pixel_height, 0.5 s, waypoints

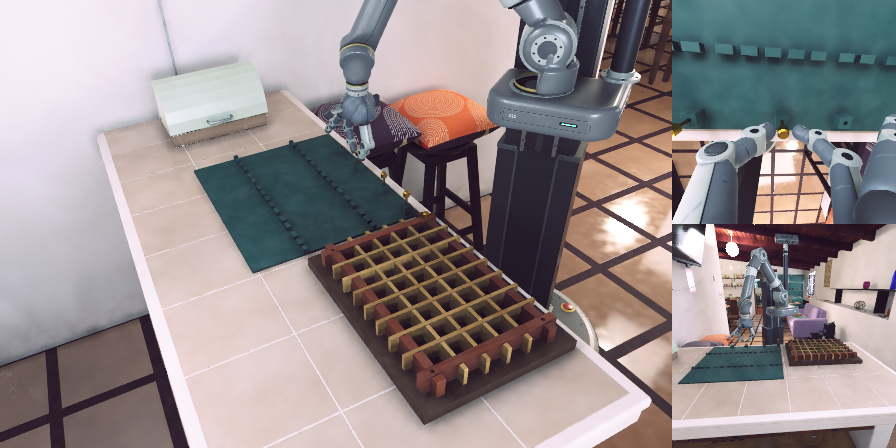R 17 718 1368, -3 100 6, -45 -7 89, 22, tips 0 -24 176, 30 125 157, 0 22 178, -30 125 157. Base. Camera 794, -4 58 81, 100 6 0

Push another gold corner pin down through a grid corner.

R357148076500500500478t500506499i500500500m500494499r500500500 B500500500
